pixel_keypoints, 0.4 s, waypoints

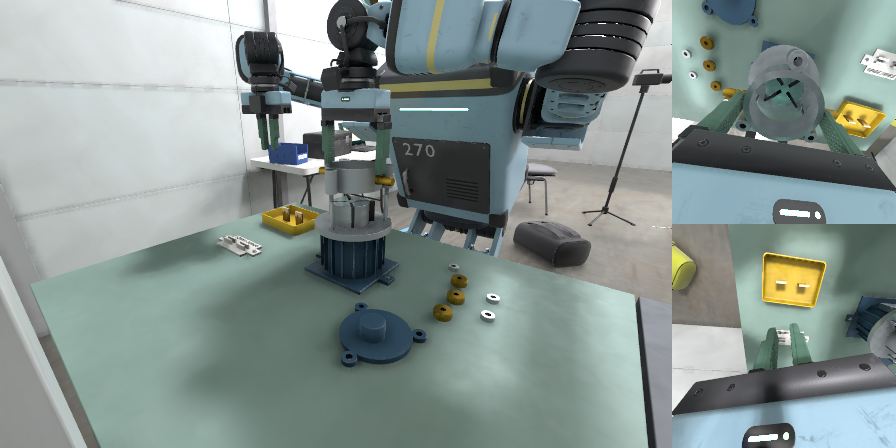R -164 -196 760, 1 93 37, 92 13 -37, 18. L 31 -109 549, 0 93 36, -76 -23 60, 104. Base. Camera 311, -1 -93 -36

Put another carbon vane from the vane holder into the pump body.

R429303500 L518309507494411499542423515 B500500500
